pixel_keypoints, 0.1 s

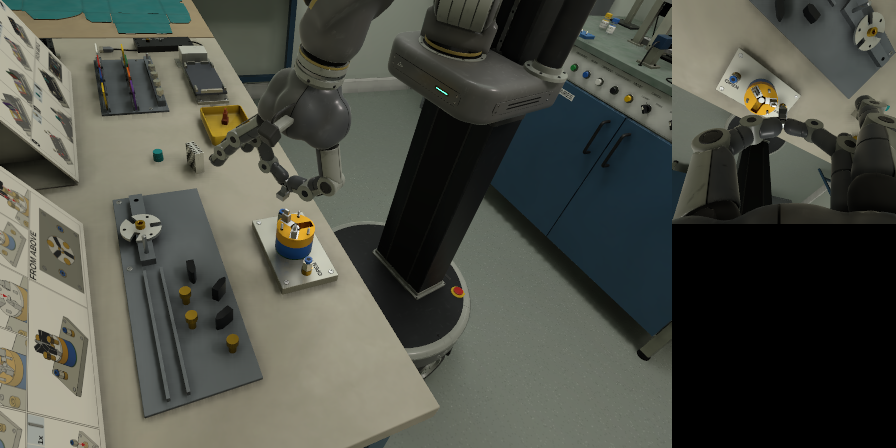R -72 -59 628, -30 65 70, -82 -55 16, 1, tips 0 -14 158, 30 100 174, 0 10 160, -30 94 176. Base. Camera 1357, 16 -73 -66

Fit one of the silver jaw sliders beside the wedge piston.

R486349484468452494463440498t500504498i500499500m500493496r500500500 B500500500
